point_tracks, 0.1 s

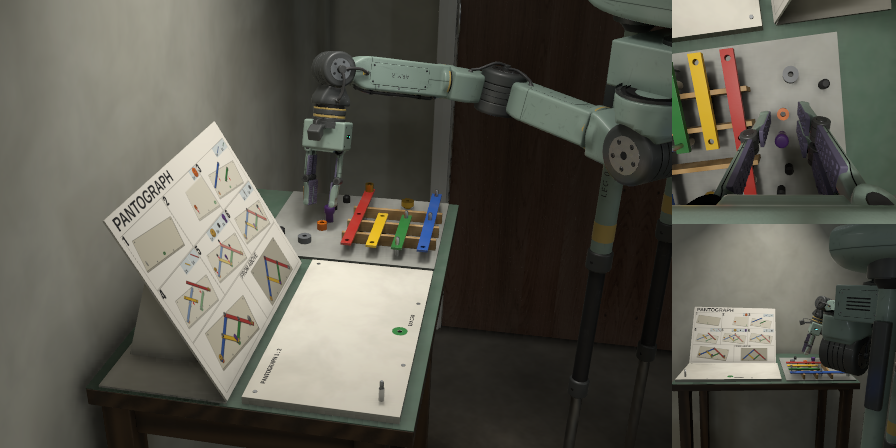R -28 -54 1631, -9 98 15, -94 -14 31, 34. Base. Camera 706, 0 -91 -42
0: (326.5, 133.9, 1.613)
1: (333.8, 197.1, 1.623)
2: (308.1, 193.7, 1.639)
base: (0.000, 0.000, 0.000)

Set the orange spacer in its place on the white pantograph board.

0: (326.7, 142.2, 1.619)
1: (334.5, 205.0, 1.629)
2: (308.6, 201.7, 1.645)
